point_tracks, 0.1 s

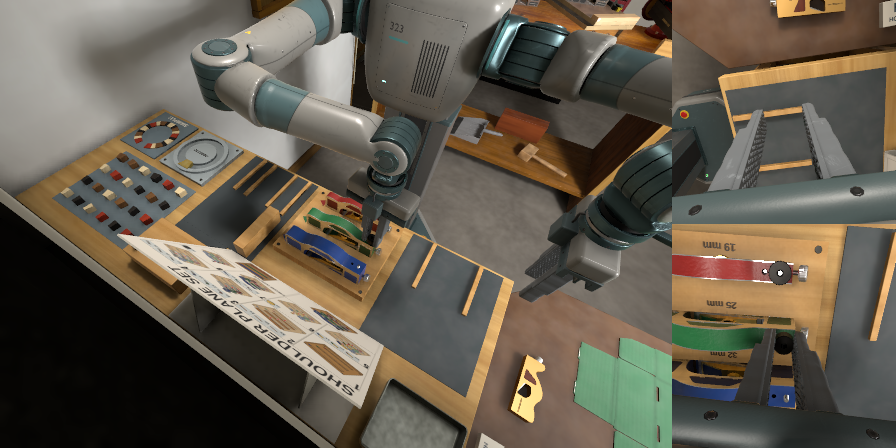R 81 30 675, -3 58 81, 80 50 -32, 19. L 347 104 530, -4 58 81, -53 68 -51, 40. Base. Camera 649, 3 -58 -81
0: (379.2, 202.6, 0.577)
1: (363.9, 232.2, 0.681)
2: (378.4, 241.0, 0.668)
10: (578.8, 247.1, 0.432)
11: (528.0, 295.7, 0.515)
12: (534.6, 269.2, 0.545)
base: (0.000, 0.000, 0.000)

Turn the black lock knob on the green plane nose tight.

0: (379.6, 202.9, 0.576)
1: (369.9, 233.2, 0.680)
2: (373.2, 240.4, 0.669)
10: (578.7, 247.1, 0.432)
11: (528.0, 295.8, 0.515)
12: (534.7, 269.3, 0.545)
